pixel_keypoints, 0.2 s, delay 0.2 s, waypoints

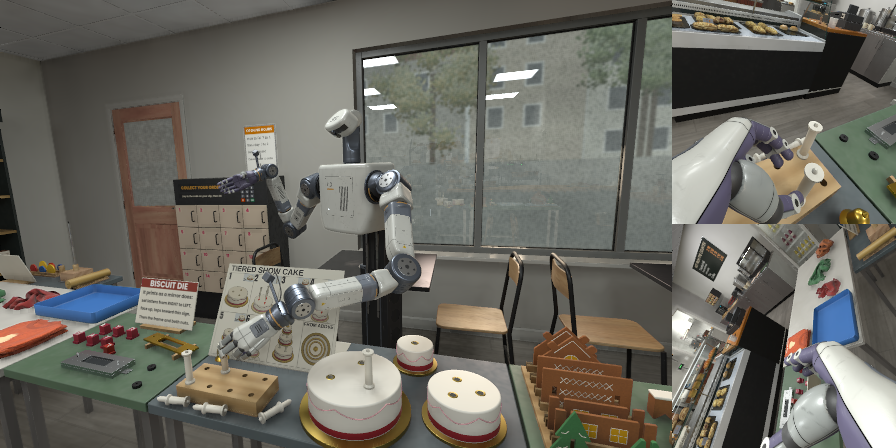R -469 -191 1548, -20 28 -94, -92 27 28, 96, tips 15 -12 123, 21 106 124, 4 106 125, -13 107 122, -28 104 102. L -278 326 924, -59 62 52, 55 -16 82, 36, tips 15 -21 124, 24 -72 126, 6 -72 126, -10 -40 66, -21 -39 60. Base. Camera 588, -4 -99 -16

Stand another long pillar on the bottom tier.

R407429500 L417650501403675497389687504t500500500i500501500m500500500r500500500l501500499 B500500500
